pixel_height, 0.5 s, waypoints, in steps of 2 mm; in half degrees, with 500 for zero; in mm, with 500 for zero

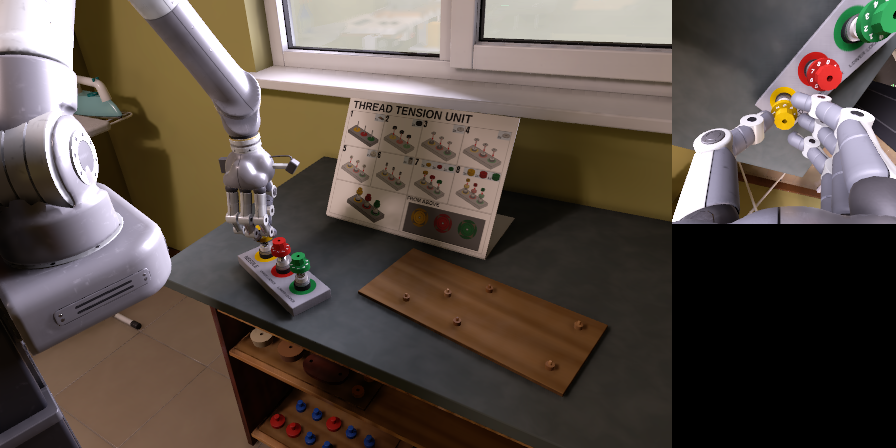R -209 541 927, 0 100 0, -27 0 -96, 32, tips 0 -25 175, 30 17 176, 0 29 179, -30 17 175. Camera 1406, -5 51 86, 100 9 0

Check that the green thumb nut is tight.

R258211447500496500508t500493501i500513503m500501499r500513503
